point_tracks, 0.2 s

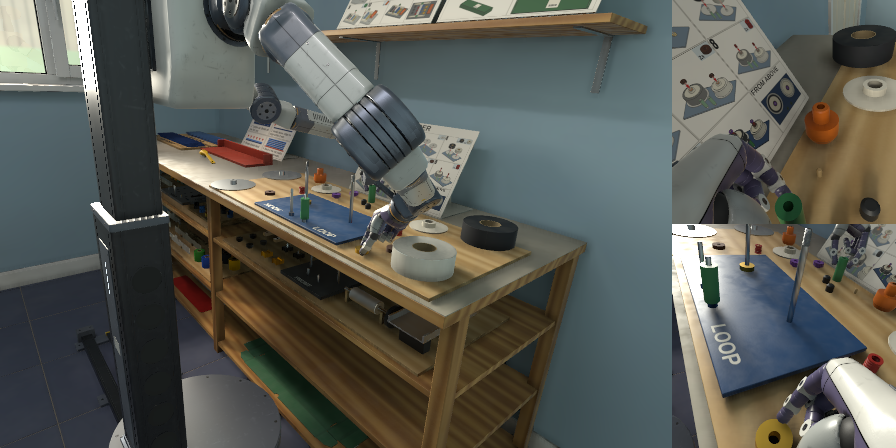R 69 54 1014, -49 81 32, 8 -32 94, 17, tips 16 23 124, 16 67 124, 7 43 70, -9 40 62, -21 39 56. L 123 -121 1414, -8 99 -11, -100 -7 6, 11, tips 15 -28 124, 16 -65 125, 7 -43 74, -10 -41 66, -21 -39 60. Base. Camera 1208, 5 -94 -33
0: (389.9, 204.4, 0.975)
1: (363.4, 248.4, 0.996)
2: (363.6, 242.6, 1.032)
3: (0.016, 0.023, 0.124)
4: (0.016, 0.067, 0.124)
5: (0.007, 0.043, 0.070)
6: (-0.009, 0.040, 0.062)
7: (-0.021, 0.039, 0.056)
10: (374.2, 152.3, 1.427)
11: (367.0, 186.6, 1.415)
12: (376.3, 187.2, 1.413)
13: (0.015, -0.028, 0.124)
14: (0.016, -0.065, 0.125)
15: (0.007, -0.043, 0.074)
16: (-0.010, -0.041, 0.066)
17: (-0.021, -0.039, 0.060)
base: (0.000, 0.000, 0.000)

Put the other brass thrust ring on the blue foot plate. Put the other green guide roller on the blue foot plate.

0: (389.6, 205.1, 0.976)
1: (363.1, 247.7, 1.005)
2: (363.3, 244.2, 1.026)
3: (0.016, 0.036, 0.121)
4: (0.017, 0.056, 0.122)
5: (0.007, 0.043, 0.068)
6: (-0.010, 0.040, 0.060)
7: (-0.020, 0.040, 0.054)
10: (374.4, 149.6, 1.425)
11: (368.9, 184.1, 1.411)
12: (374.8, 184.5, 1.410)
13: (0.016, -0.040, 0.121)
14: (0.017, -0.055, 0.121)
15: (0.007, -0.043, 0.072)
16: (-0.010, -0.040, 0.063)
17: (-0.021, -0.039, 0.057)
